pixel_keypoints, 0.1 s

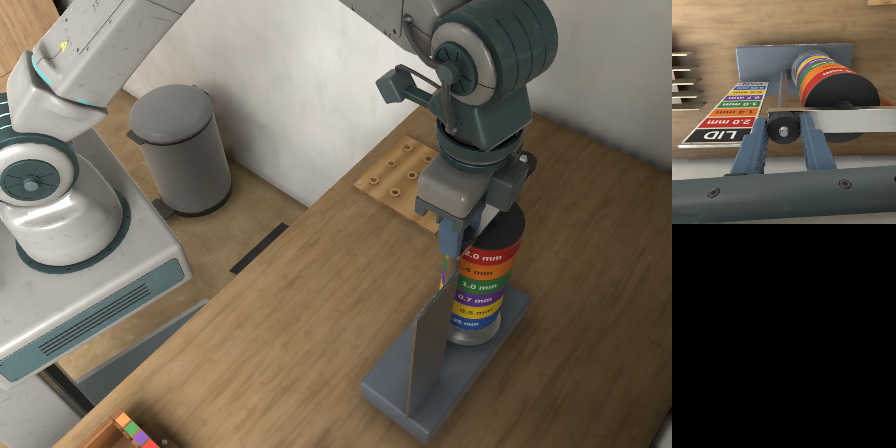R 124 8 631, 5 61 79, 59 -66 46, 28. Base. Camera 822, -5 -61 -79

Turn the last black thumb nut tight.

R636384501606541496636481505
